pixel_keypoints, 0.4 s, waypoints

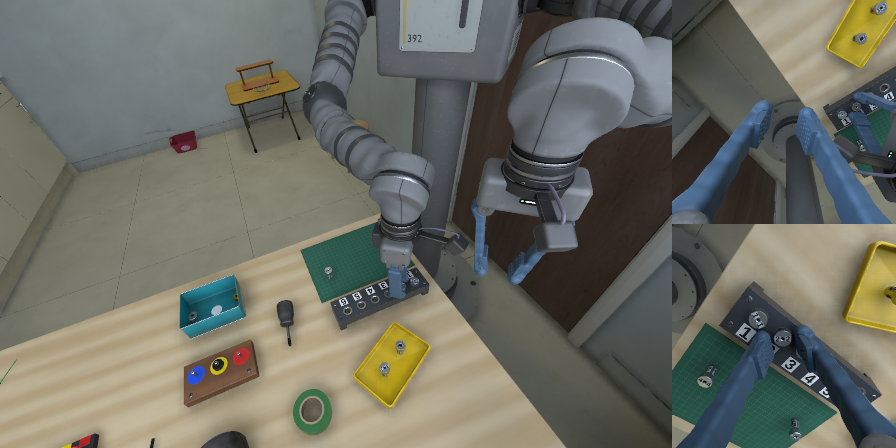R 126 120 607, 12 72 69, -32 68 -65, 24. L 233 61 430, 13 72 68, -91 -20 37, 27. Camera 564, -12 -72 -69

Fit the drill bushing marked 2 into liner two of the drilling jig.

R562511464564560473559590465 L686466500
